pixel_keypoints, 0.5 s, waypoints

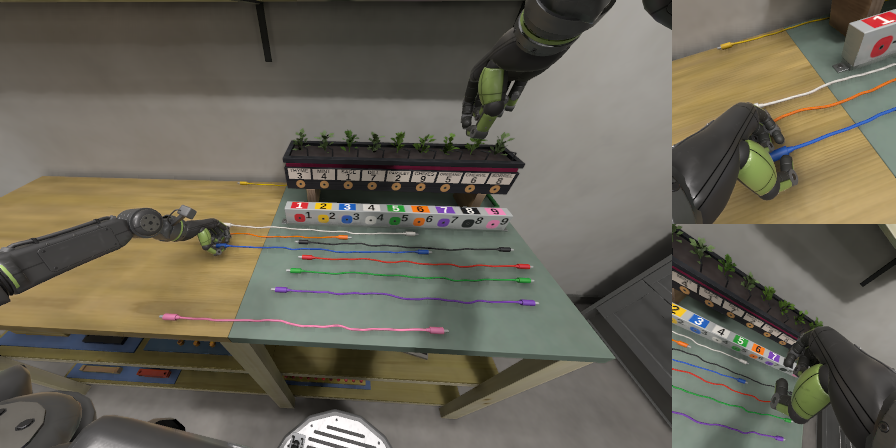R 211 -143 358, 0 74 67, 20 -66 72, 8, tips 17 30 106, 18 64 107, 6 44 74, -10 40 66, -22 39 60. L -329 70 676, 43 72 54, -4 61 -79, 8, tips 17 -30 106, 18 -62 106, 6 -44 73, -10 -40 66, -21 -39 59. Base. Camera 505, 0 -74 -68

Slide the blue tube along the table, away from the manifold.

R667220505631372499627360508t500499500i500500500m500500500r500501500l500500500 L361492503390538506392532496t500500500i500506502m500500502r500500501l500500500 B500500500
